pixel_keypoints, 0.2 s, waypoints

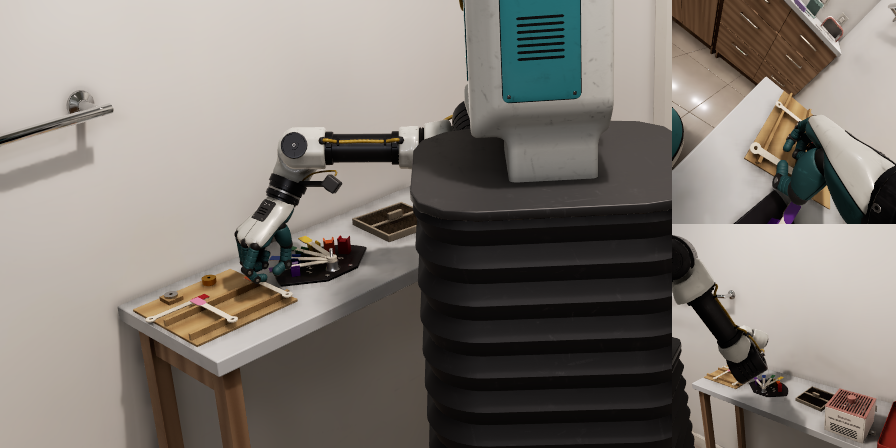R -113 96 1912, 8 92 38, -75 31 -58, 6, tips 17 32 106, 18 62 108, 6 44 74, -10 40 66, -21 39 59. Base. Camera 840, -9 -92 -38

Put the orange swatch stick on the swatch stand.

R428498504442589505428599503t500500500i500500500m500500500r500500500l500500500 B500500500
